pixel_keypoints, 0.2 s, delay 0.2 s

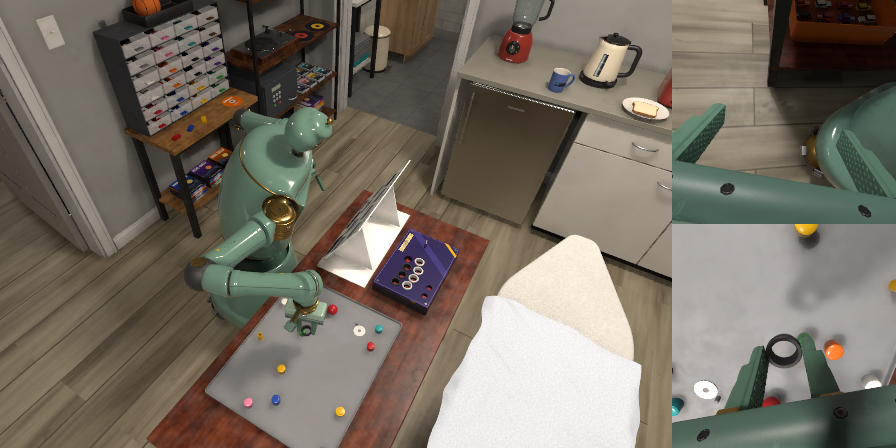R -87 310 1274, -3 71 70, -97 -18 14, 33. L -108 -145 2078, 43 87 23, -71 49 -51, 110. Base. Camera 1930, 3 -71 -71

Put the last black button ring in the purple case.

R500599517502635518495634513 L466421500 B500500500
